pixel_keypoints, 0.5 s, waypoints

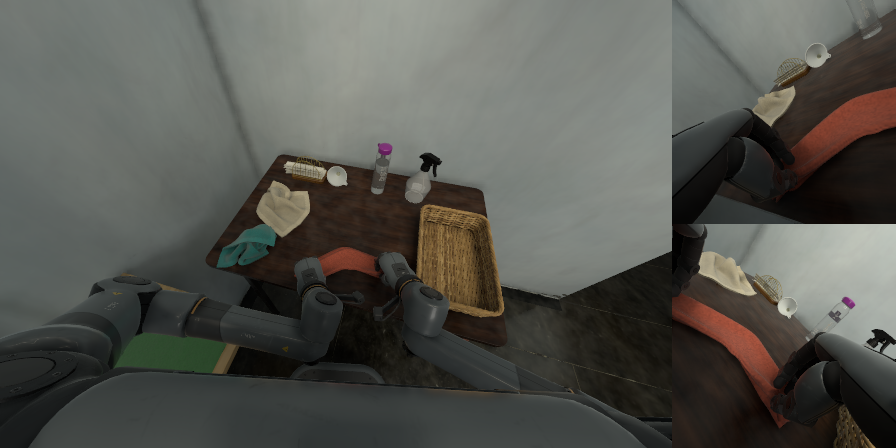R 133 141 655, -5 36 93, -17 -92 35, 8, tips 17 36 123, 25 60 125, 6 60 124, -14 60 121. L -65 150 648, -9 38 92, 34 88 -33, 7, tips 17 -36 123, 25 -59 125, 6 -59 124, -14 -59 121. Base. Head 3 53. Camera 1356, 0 -60 -80

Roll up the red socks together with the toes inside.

R558568460548597452545574467t500491500i500507500m500508500r500508500 L475572461478601452474580467t500509500i501492500m500492500r500492500 B500500500 E498497
